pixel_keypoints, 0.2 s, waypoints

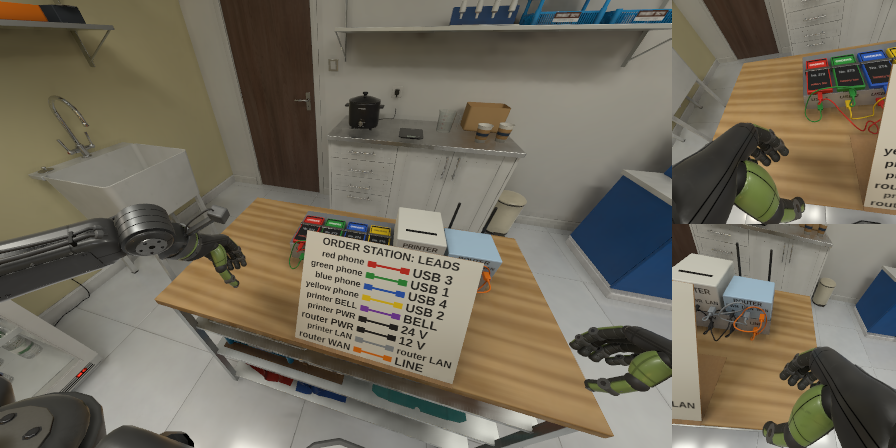R 429 238 381, -40 65 65, 52 -42 74, 56, tips 15 11 124, 21 82 126, 4 82 125, -13 83 121, -28 85 109. L -235 114 535, 34 81 48, 19 45 -88, 56, tips 15 -11 124, 21 -82 126, 4 -82 125, -12 -83 122, -28 -85 109. Base. Head 16 39. Camera 628, 0 -78 -63

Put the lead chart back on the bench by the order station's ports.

R865710418769767459759699455t500500500i500500500l500499500 L352529434383602476389568459t500501500i500500500r500500500l500500500 B500500500
